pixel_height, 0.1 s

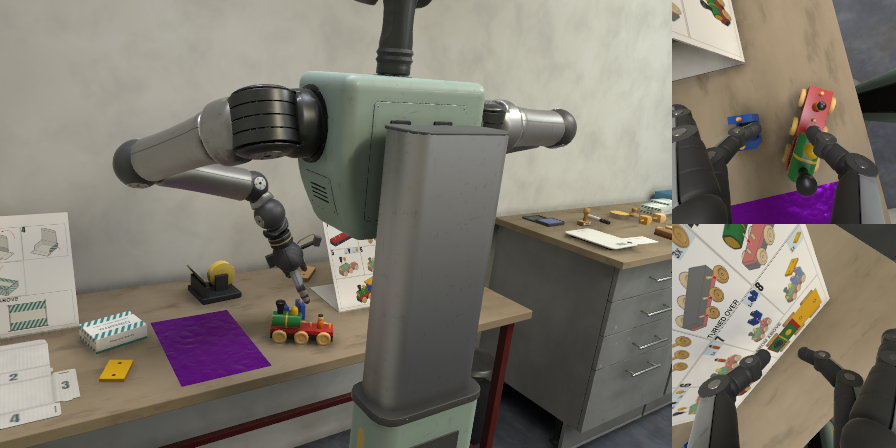R 295 478 1508, 0 91 41, 95 13 -28, 31, tips 0 -25 145, 23 102 129, 0 24 147, -23 103 129. L -47 553 1262, 39 91 14, 21 6 -98, 51, tips 0 35 145, 23 -101 131, 0 -34 147, -23 -101 131. Base. Camera 669, 2 28 96, 100 -7 0

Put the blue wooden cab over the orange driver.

R421242191500500500501t500500500i500500500m500501500r500500500 L291285113496485498510t500506500i500498499m500496500r500497497 B500500500
